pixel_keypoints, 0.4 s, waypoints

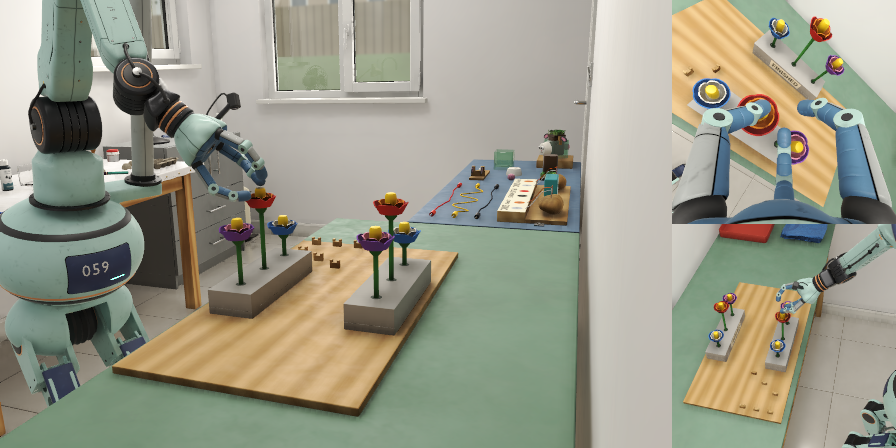R -140 -72 1070, 78 63 5, -14 25 -96, 36, tips 0 -26 147, 22 13 146, -22 13 147. Base. Camera 406, -3 -97 -25

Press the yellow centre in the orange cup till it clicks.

R361378500420440503412450498t500500500i500500500m500500500
